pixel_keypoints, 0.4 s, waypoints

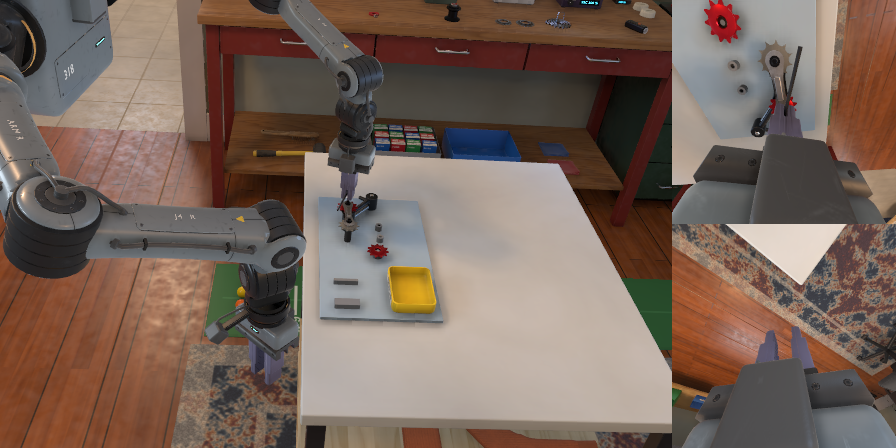R -114 237 1140, -7 80 59, 73 44 -52, 22. L 28 -72 1604, -7 81 59, -95 -23 20, 3. Base. Camera 984, 7 -81 -59

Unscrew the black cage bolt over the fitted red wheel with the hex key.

R430635500 L512382503507446505509452501 B500500500
